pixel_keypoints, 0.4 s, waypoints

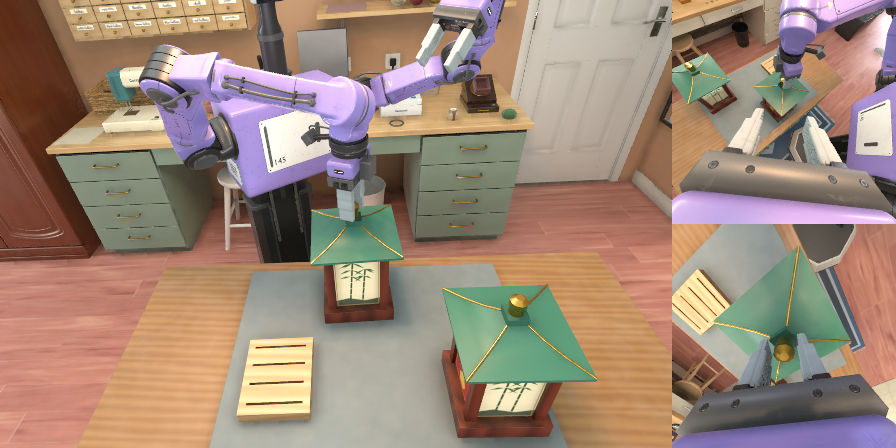R 31 -32 807, 6 79 61, 40 -58 71, 38. L 191 -308 777, -49 87 9, -65 -43 63, 56. Base. Camera 733, -7 -79 -61

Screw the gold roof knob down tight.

R511392501523484501506464500 L632169500 B500500500
